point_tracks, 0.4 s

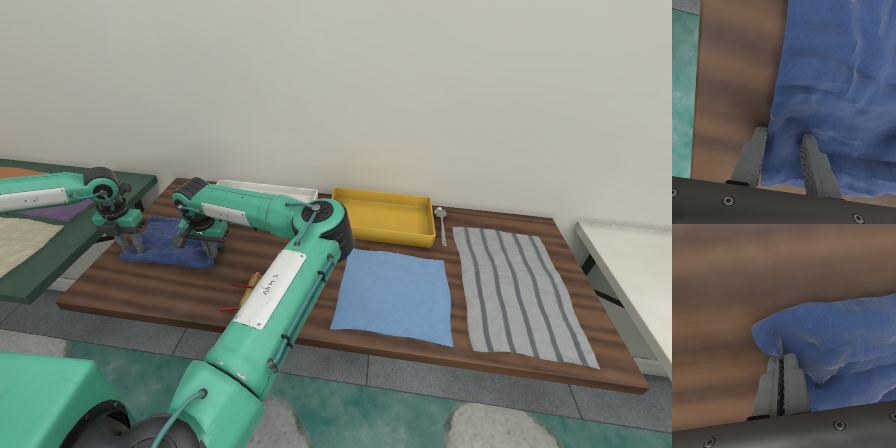R -346 77 973, -6 68 73, -99 -12 3, 3. L -575 67 988, 1 79 62, 100 5 -8, 32. Base. Camera 698, 4 -78 -62
0: (201.4, 221.2, 0.886)
1: (214.7, 251.3, 0.973)
2: (206.8, 250.3, 0.973)
10: (114.9, 212.4, 0.914)
11: (140.8, 247.0, 0.986)
12: (123.2, 246.0, 0.990)
base: (0.000, 0.000, 0.000)

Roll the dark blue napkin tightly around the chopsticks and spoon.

0: (201.3, 221.1, 0.886)
1: (215.1, 251.3, 0.973)
2: (206.4, 250.2, 0.973)
10: (117.3, 213.1, 0.916)
11: (141.3, 247.6, 0.988)
12: (126.5, 246.7, 0.991)
